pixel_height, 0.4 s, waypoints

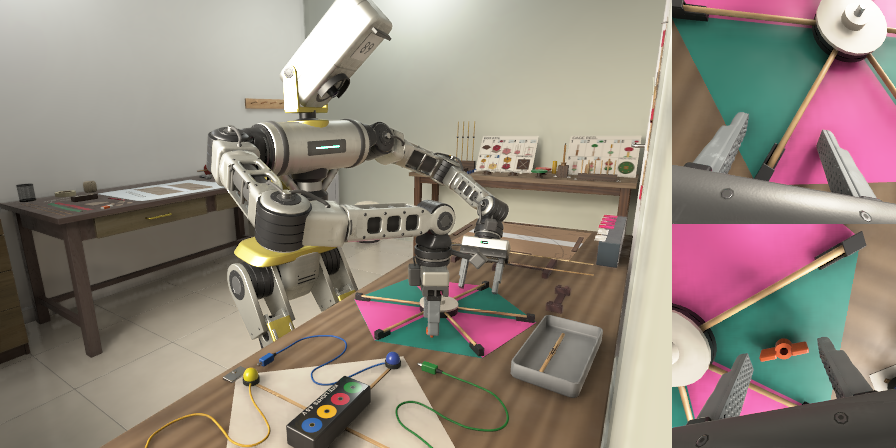R 177 388 758, 0 100 0, -10 0 -99, 65. L 338 403 958, -31 80 -51, -85 0 52, 69. Base. Camera 419, -1 24 97, 100 3 0

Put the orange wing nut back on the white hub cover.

R430325017500500500500 L476289004502500499499 B500500500
